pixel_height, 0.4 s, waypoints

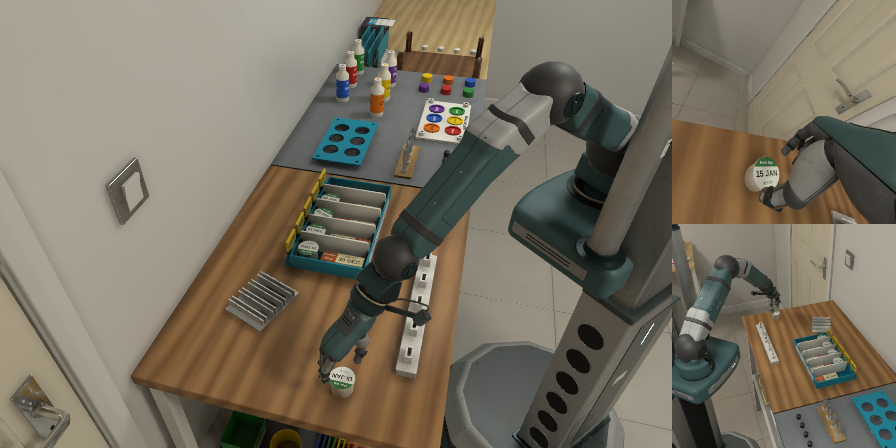R 2 798 528, -3 100 5, -81 0 -59, 36, tips 16 12 124, 15 81 125, 7 44 74. Base. Camera 866, -1 65 76, 100 1 0

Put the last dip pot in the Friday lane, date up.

R341369062500500500499t500499500i500500500m500500499
